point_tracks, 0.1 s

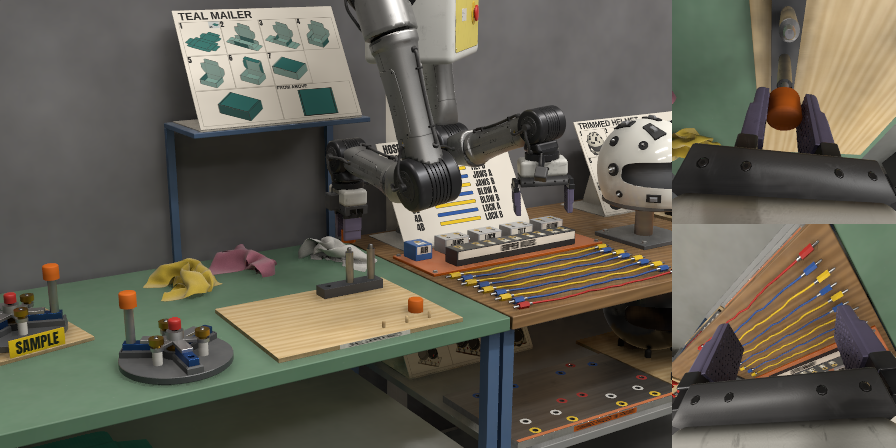R 431 -36 1926, 7 96 27, -100 6 6, 94. L 28 18 2044, 2 97 25, 38 23 -90, 30. Base. Camera 672, -2 -97 -25
0: (541.0, 149.3, 1.893)
1: (569.4, 204.1, 1.922)
2: (514.2, 207.4, 1.930)
10: (346.5, 178.2, 2.014)
11: (351.9, 234.0, 2.021)
12: (343.0, 228.7, 2.067)
base: (0.000, 0.000, 0.000)

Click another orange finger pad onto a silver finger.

0: (541.0, 149.3, 1.893)
1: (569.4, 204.1, 1.922)
2: (514.1, 207.4, 1.930)
10: (346.8, 181.0, 2.014)
11: (349.5, 235.1, 2.036)
12: (346.0, 233.0, 2.054)
